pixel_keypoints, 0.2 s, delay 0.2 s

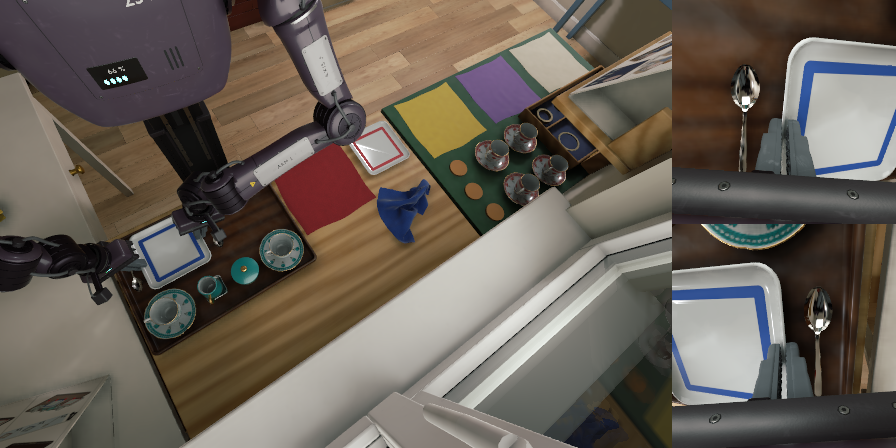R -501 104 815, 13 20 97, -83 56 -1, 4. L -367 25 859, -34 47 82, -77 36 -53, 4. Base. Camera 886, 12 -35 -93

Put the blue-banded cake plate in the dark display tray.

R267555516309558513303564513 L363482514362516515368513510 B500500500
